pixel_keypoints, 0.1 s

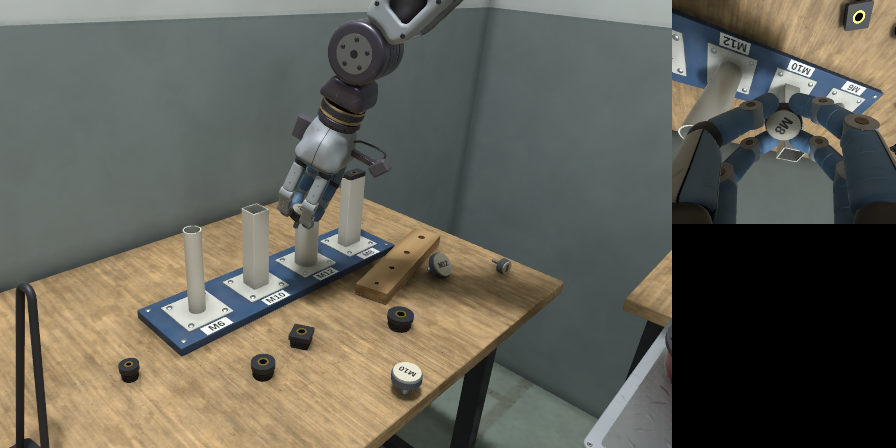R -50 -20 812, -35 77 53, -37 41 -83, 7, tips 19 -11 145, 18 12 145, -18 12 145, -18 -13 146. Base. Camera 1261, 6 -90 -44

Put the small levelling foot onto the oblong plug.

R507332538481429534480439542t499511495i500482492m500483492r500518492
